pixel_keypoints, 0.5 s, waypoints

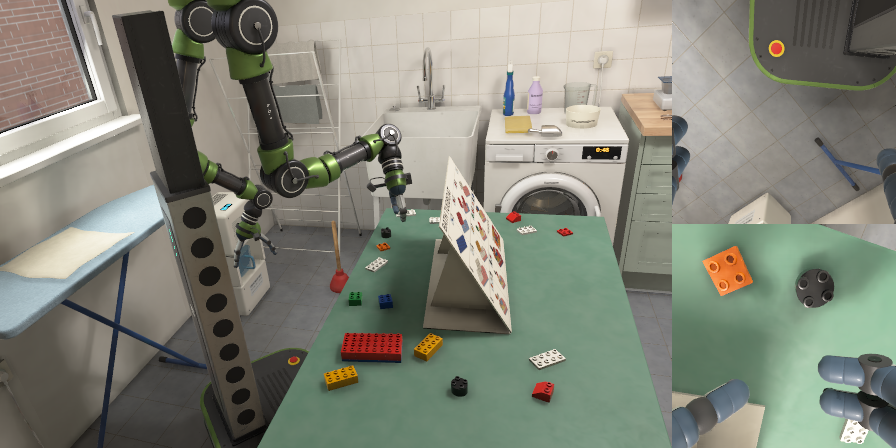R 198 -21 1508, 22 87 43, -5 -43 90, 42, tips 0 -30 130, 12 29 131, -12 29 130. L -301 122 1868, 14 88 45, -88 32 -35, 126, tips 0 75 145, 12 -74 147, -12 -74 147. Base. Camera 1627, -11 -89 -44

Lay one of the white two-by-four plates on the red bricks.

R562413591569470589565457591t500500500i500500500m500500500 L412505500400558500437537500i500500500m500500500 B500500500
